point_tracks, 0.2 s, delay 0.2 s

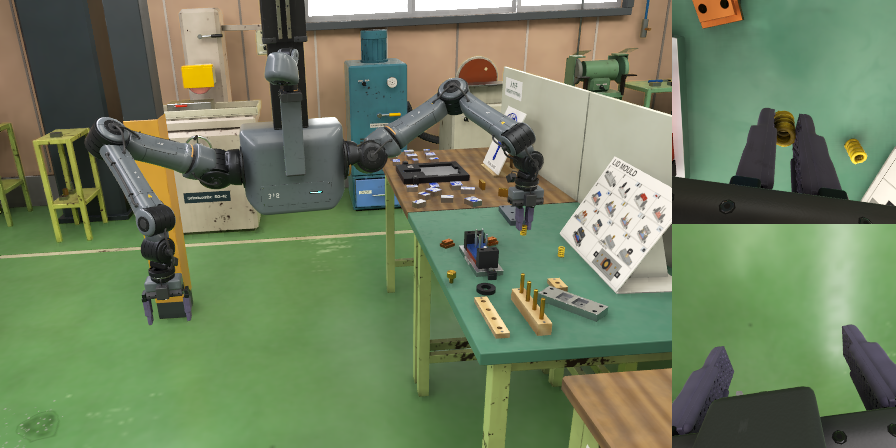R -465 260 1580, 4 93 36, -99 9 -11, 94. L 585 4 1761, 5 93 36, 100 -7 4, 18. Base. Camera 1574, -4 -93 -36
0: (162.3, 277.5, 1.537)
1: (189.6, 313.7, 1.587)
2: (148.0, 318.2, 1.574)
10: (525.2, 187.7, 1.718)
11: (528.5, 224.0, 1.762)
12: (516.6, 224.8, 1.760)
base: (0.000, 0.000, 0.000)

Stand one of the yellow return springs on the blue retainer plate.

0: (162.2, 277.5, 1.537)
1: (189.5, 313.7, 1.587)
2: (147.9, 318.2, 1.574)
10: (507.7, 180.5, 1.656)
11: (508.5, 218.5, 1.700)
12: (501.8, 218.9, 1.699)
